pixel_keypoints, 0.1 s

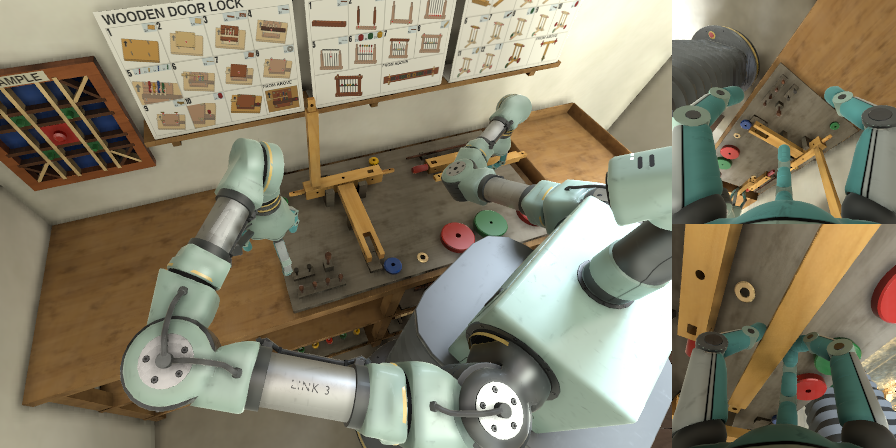R 510 -198 1169, -1 57 82, 31 78 -54, 21, tips 0 -30 147, 7 12 141, -4 12 141. L -126 48 705, -2 57 82, -100 -4 1, 100, tips 0 58 147, 50 -29 147, -50 -29 147. Base. Camera 1780, 2 -56 -83

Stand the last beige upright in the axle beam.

R660372495644408493648416500t500531485i484483486m516479484 L430482498410531499470535498t500501500i500500500m500500500 B500500500
